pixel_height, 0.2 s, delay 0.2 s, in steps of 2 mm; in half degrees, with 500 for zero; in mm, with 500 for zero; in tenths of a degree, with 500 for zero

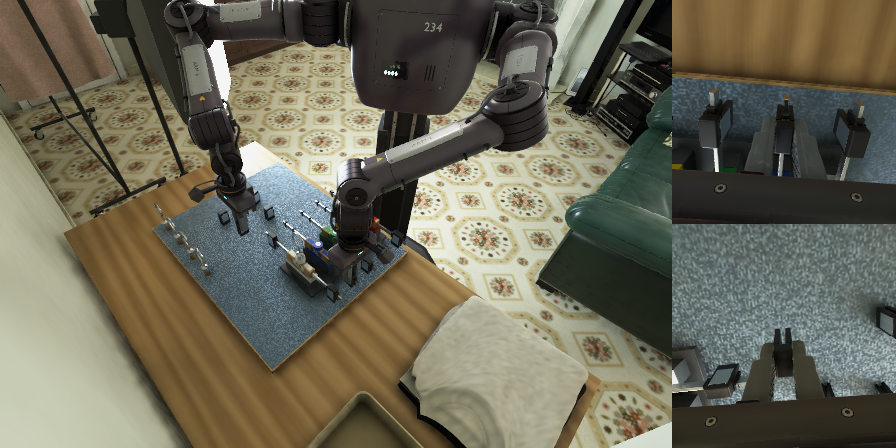R -248 681 647, -2 100 -2, -67 0 74, 14. L 37 706 501, 0 100 0, -72 0 -70, 14. Base. Camera 1542, 0 73 69, 100 0 0

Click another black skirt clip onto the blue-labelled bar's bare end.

R249218438499534502486 L350274418500500500486 B500500500
